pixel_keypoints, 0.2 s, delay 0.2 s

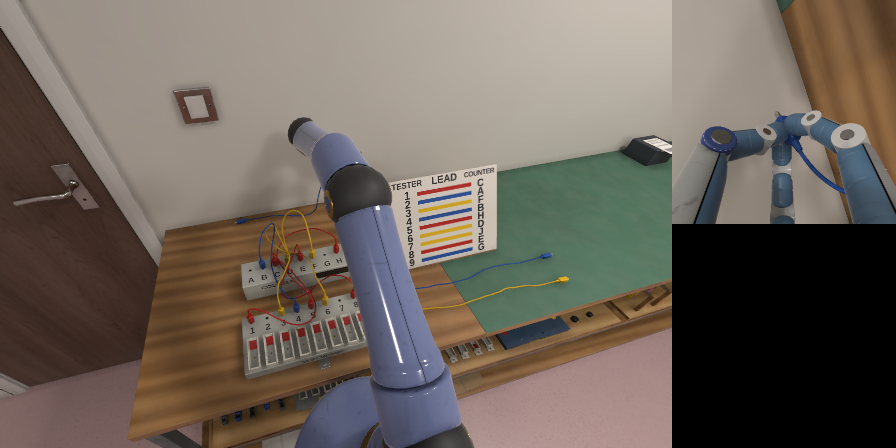R 8 -170 926, 32 14 93, -56 83 7, 3, tips 0 -5 142, 12 2 145, -11 4 145. Base. Head -15 44. Camera 1509, 0 -72 -69

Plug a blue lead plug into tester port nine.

R490392373505420391495431387t500512493i469491478m527488480
